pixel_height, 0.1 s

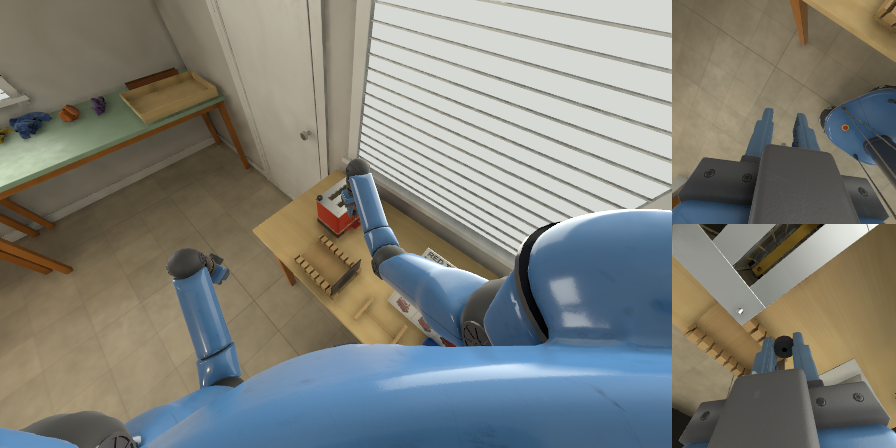R 72 727 554, 0 100 0, 94 0 34, 23. L -386 713 285, -12 95 27, 90 22 -37, 28. Base. Camera 952, 0 83 56, 100 0 0

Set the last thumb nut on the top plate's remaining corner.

R343207226500486500477 L220272239 B500500500
